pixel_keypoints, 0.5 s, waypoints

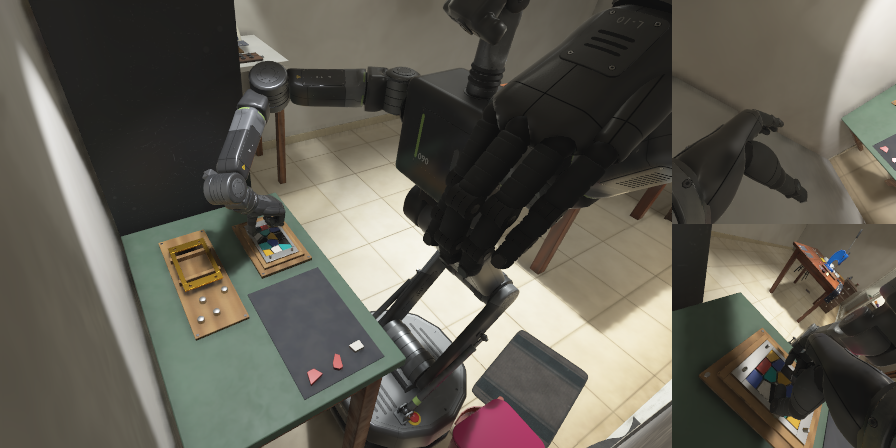R -183 13 1072, -3 74 67, 71 -46 54, 19, tips 17 23 106, 17 71 108, 6 43 71, -10 41 62, -21 39 57. L 122 -9 296, -6 76 65, 85 -30 43, 96, tips 15 12 123, 21 -106 124, 4 -106 125, -13 -107 122, -28 -104 102. Base. Camera 756, 6 -76 -65

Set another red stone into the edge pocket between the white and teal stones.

R441485438442549436443528450t500500500i500500500m500500503r500500503l500500503 L738224492714450495607519494 B500501500
